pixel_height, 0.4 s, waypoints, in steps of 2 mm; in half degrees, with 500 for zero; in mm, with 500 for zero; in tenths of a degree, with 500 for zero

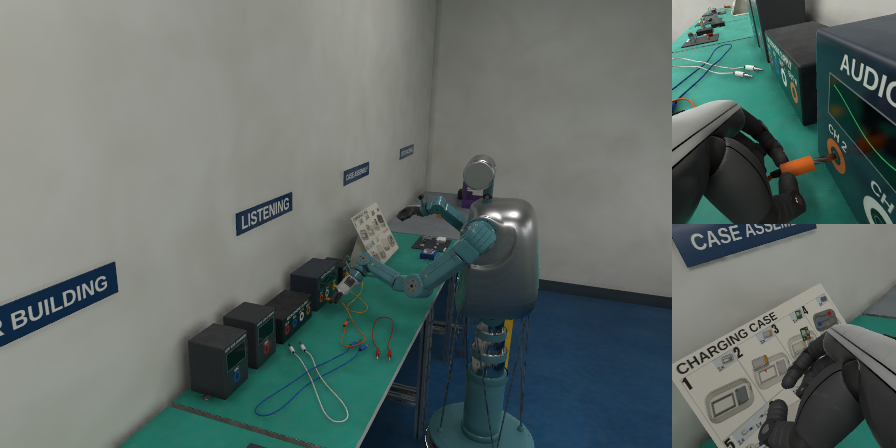R 320 624 2413, -83 55 -11, -13 0 99, 7, tips 18 31 106, 18 63 108, 6 44 74. L -6 855 1904, -51 84 17, 31 0 95, 2, tips 18 -34 106, 19 -58 108, 7 -45 63. Base. Camera 1710, 0 26 97, 100 -1 0

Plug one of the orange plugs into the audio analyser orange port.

R397218543500500500501t500500501i500500500m499500500 L329301428500500500498t502489495i501510495m500501500 B500500500
